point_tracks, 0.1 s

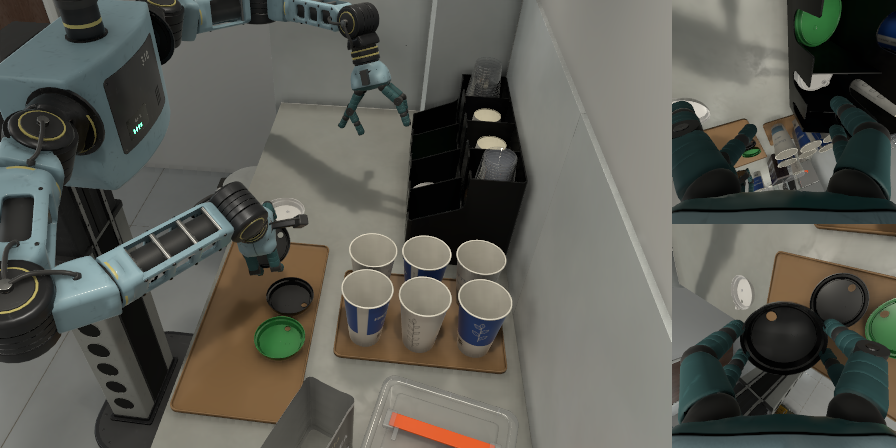R -129 34 1022, 6 23 97, 16 96 -24, 81, tips 18 -48 131, 19 48 131, -19 49 132, -19 -49 132. L 97 -221 1231, 23 93 30, 93 -11 -35, 112, tips 18 56 131, 19 -92 115, -19 -40 131, -19 63 131. Base. Camera 855, 0 -74 -67
0: (251.1, 226.8, 0.906)
1: (261.3, 215.5, 1.034)
2: (268.2, 268.5, 1.010)
3: (0.018, -0.048, 0.131)
4: (0.019, 0.048, 0.131)
5: (-0.019, 0.049, 0.132)
6: (-0.019, -0.049, 0.132)
10: (367.3, 68.1, 1.195)
11: (407.9, 117.5, 1.208)
12: (350.8, 128.2, 1.254)
13: (0.018, 0.056, 0.131)
14: (0.019, -0.092, 0.115)
15: (-0.019, -0.040, 0.131)
16: (-0.019, 0.063, 0.131)
base: (0.000, 0.000, 0.000)

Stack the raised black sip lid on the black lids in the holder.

0: (273.7, 213.8, 0.926)
1: (284.9, 184.8, 1.040)
2: (289.7, 230.4, 1.049)
3: (0.019, -0.043, 0.132)
4: (0.020, 0.041, 0.132)
5: (-0.018, 0.039, 0.132)
6: (-0.018, -0.041, 0.132)
10: (356.0, 70.8, 1.210)
11: (393.2, 119.8, 1.190)
12: (334.0, 130.6, 1.223)
13: (0.018, 0.057, 0.131)
